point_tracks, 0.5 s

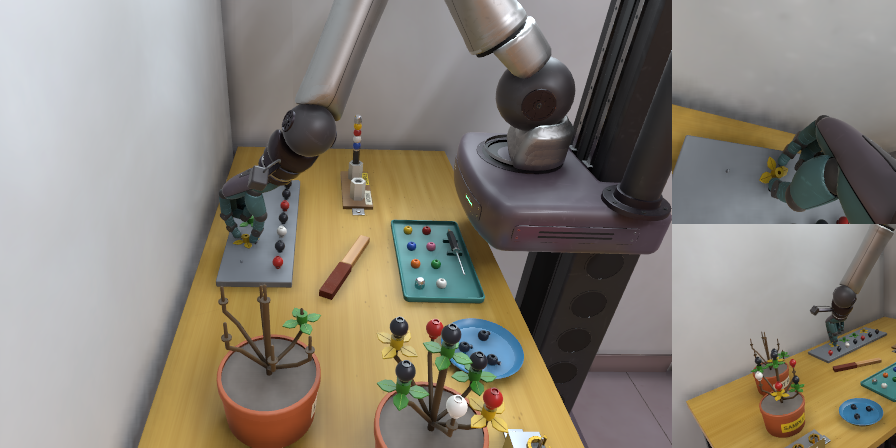R -155 16 874, -4 84 55, -92 -25 32, 8, tips 15 31 125, 16 64 125, 7 44 74, -10 40 66, -21 39 60. Camera 522, 3 -84 -54
0: (239.7, 170.0, 0.808)
1: (251.3, 234.7, 0.869)
2: (237.5, 230.6, 0.878)
3: (0.015, 0.031, 0.125)
4: (0.016, 0.064, 0.125)
5: (0.007, 0.044, 0.074)
6: (-0.010, 0.040, 0.066)
7: (-0.021, 0.039, 0.060)

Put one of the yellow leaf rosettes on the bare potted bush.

0: (239.6, 170.0, 0.808)
1: (249.3, 234.0, 0.871)
2: (239.3, 231.1, 0.877)
3: (0.015, 0.035, 0.124)
4: (0.017, 0.056, 0.125)
